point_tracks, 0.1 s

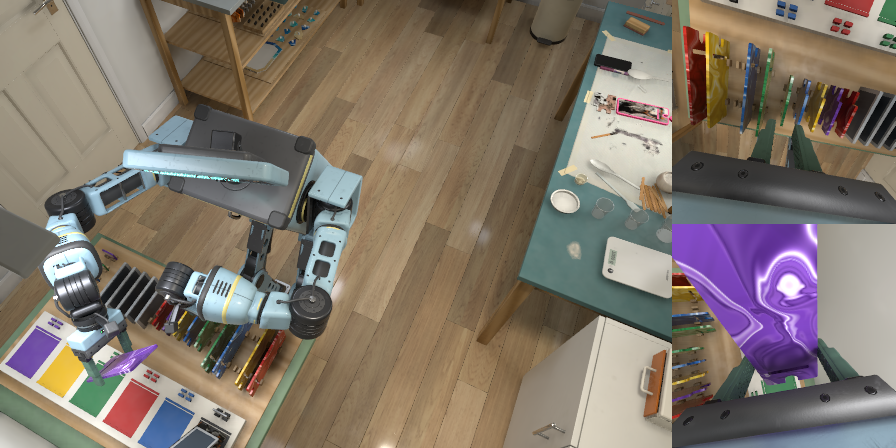R -502 321 1114, 17 89 43, -40 46 -79, 81. L -361 234 1290, 0 50 86, -90 -38 22, 24. Base. Camera 1417, -1 -51 -86
0: (92.9, 322.6, 1.062)
1: (129.5, 350.1, 1.154)
2: (96.0, 380.9, 1.074)
10: (185.2, 295.1, 1.186)
11: (190.4, 308.8, 1.295)
12: (204.5, 315.9, 1.285)
base: (0.000, 0.000, 0.000)

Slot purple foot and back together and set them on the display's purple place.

0: (89.2, 319.7, 1.054)
1: (129.5, 345.9, 1.143)
2: (96.6, 374.5, 1.080)
10: (172.6, 289.3, 1.212)
11: (178.7, 303.2, 1.320)
12: (192.4, 310.1, 1.310)
